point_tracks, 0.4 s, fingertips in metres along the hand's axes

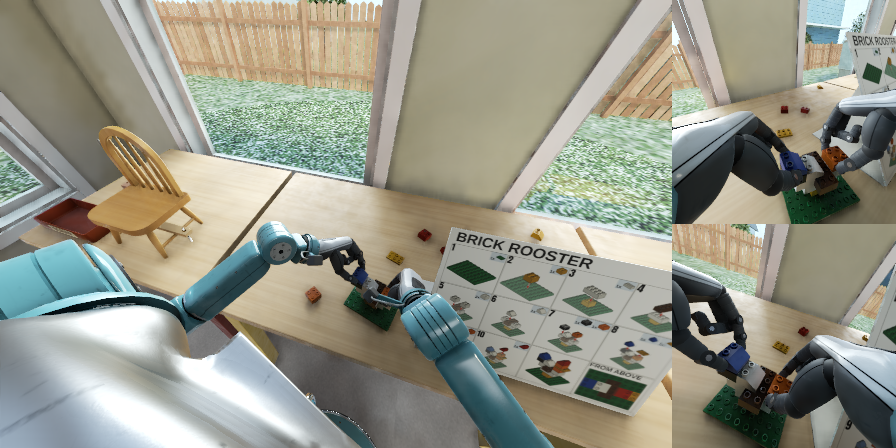R 124 166 537, -31 49 82, 56 -60 57, 15, tips 16 26 124, 16 66 125, 6 45 62. L 54 120 556, 55 77 33, -54 62 -57, 15, tips 16 -26 124, 15 -66 125, 7 -45 63. Base. Head 36 46. Camera 585, 0 -69 -72
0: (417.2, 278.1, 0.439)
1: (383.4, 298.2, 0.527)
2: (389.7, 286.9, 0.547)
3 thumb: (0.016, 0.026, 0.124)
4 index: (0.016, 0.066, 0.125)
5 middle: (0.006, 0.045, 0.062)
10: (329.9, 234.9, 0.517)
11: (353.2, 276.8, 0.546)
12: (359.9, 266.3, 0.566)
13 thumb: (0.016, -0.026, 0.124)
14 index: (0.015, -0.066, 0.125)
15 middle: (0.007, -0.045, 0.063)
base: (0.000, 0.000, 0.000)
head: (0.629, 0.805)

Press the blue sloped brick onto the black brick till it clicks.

0: (416.6, 279.0, 0.442)
1: (384.5, 296.7, 0.534)
2: (388.1, 290.3, 0.546)
3 thumb: (0.018, 0.045, 0.119)
4 index: (0.018, 0.049, 0.120)
10: (330.6, 237.1, 0.520)
11: (354.8, 276.5, 0.553)
12: (358.8, 270.4, 0.565)
13 thumb: (0.017, -0.044, 0.118)
14 index: (0.018, -0.048, 0.119)
